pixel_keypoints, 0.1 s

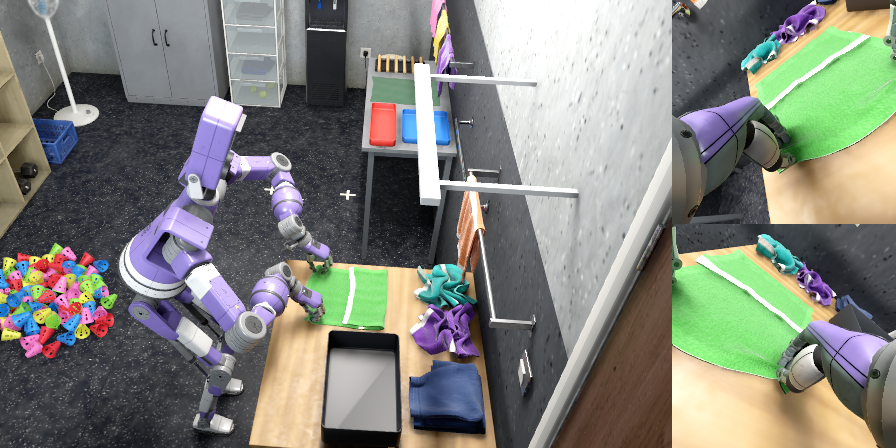R -86 312 2069, -2 75 66, 99 8 -7, 0, tips 17 44 120, 20 60 124, 4 59 123, -13 59 121. L -64 173 2228, -2 75 66, -99 -8 7, 17, tips 15 -30 125, 21 -62 126, 4 -62 125, -12 -63 121. Base. Camera 2391, 2 -75 -66

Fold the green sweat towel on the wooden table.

R475597500t503521489i500485495m500492497r500497500 L483533501479567500486567501t500495500i500507500m500505500r500505500 B500500500
